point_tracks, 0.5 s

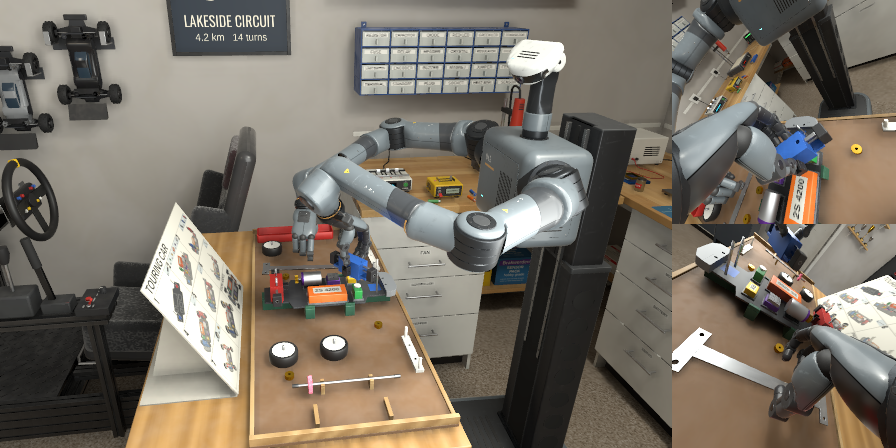R -80 94 1458, -1 91 41, -10 41 -91, 23, tips 17 19 109, 26 72 109, 6 44 75, -13 40 66. L 40 82 1211, -2 91 41, -69 29 -66, 26, tips 17 -27 123, 26 -70 124, 6 -70 124, -13 -42 57. Base. Camera 737, 1 -91 -41
0: (307.2, 217.5, 1.409)
1: (308.9, 251.8, 1.478)
2: (306.6, 258.6, 1.439)
3: (0.017, 0.019, 0.109)
4: (0.026, 0.072, 0.109)
5: (0.006, 0.044, 0.075)
6: (-0.013, 0.040, 0.066)
10: (353.2, 211.0, 1.162)
11: (345.2, 259.8, 1.196)
12: (358.0, 253.5, 1.227)
13: (0.017, -0.027, 0.123)
14: (0.026, -0.070, 0.124)
15: (0.006, -0.070, 0.124)
16: (-0.013, -0.042, 0.057)
base: (0.000, 0.000, 0.000)

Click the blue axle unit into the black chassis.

0: (307.3, 217.5, 1.409)
1: (308.8, 252.1, 1.475)
2: (306.8, 258.2, 1.441)
3: (0.017, 0.022, 0.108)
4: (0.026, 0.070, 0.109)
6: (-0.013, 0.040, 0.067)
10: (375.3, 198.2, 1.210)
11: (366.9, 242.9, 1.256)
12: (378.9, 242.0, 1.262)
13: (0.019, -0.050, 0.115)
14: (0.025, -0.058, 0.122)
15: (0.006, -0.059, 0.120)
